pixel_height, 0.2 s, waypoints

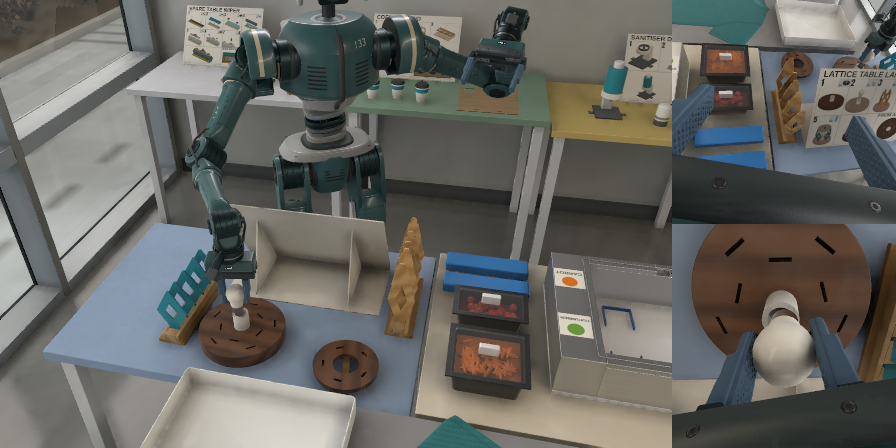R -254 924 1073, 0 100 -1, -100 0 3, 43. L 363 534 1408, -42 51 -75, -87 0 49, 110. Base. Camera 1055, -1 56 83, 100 2 0

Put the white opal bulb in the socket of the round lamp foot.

R235296130500500500490 L487082520500500500500 B500500500
